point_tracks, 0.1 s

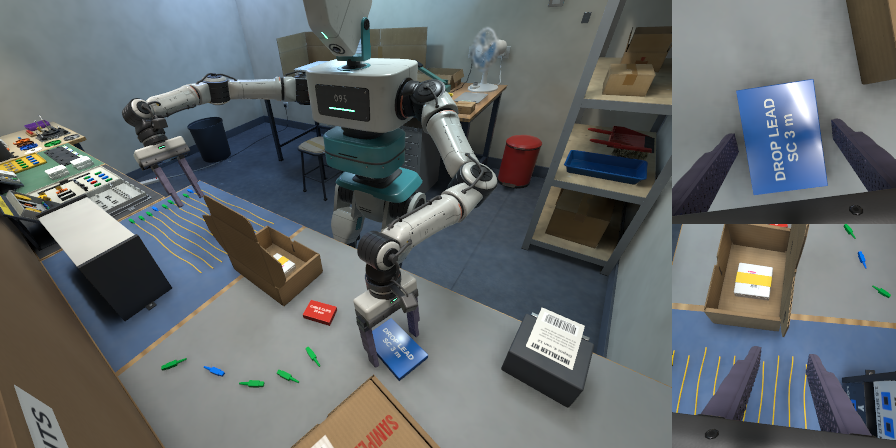R -422 -74 882, 44 87 21, -68 47 -56, 52. L 130 269 684, 20 85 48, -83 41 -38, 107. Base. Camera 660, -11 -79 -60
0: (165.8, 159.2, 0.857)
1: (200.4, 192.1, 0.903)
2: (176.7, 202.8, 0.862)
10: (386.7, 304.4, 0.627)
11: (371.0, 359.9, 0.660)
12: (414.0, 328.0, 0.708)
base: (0.000, 0.000, 0.000)

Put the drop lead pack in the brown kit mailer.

0: (165.7, 159.1, 0.857)
1: (200.3, 192.0, 0.903)
2: (176.6, 202.8, 0.862)
10: (386.8, 306.3, 0.631)
11: (371.1, 361.5, 0.664)
12: (413.9, 329.8, 0.713)
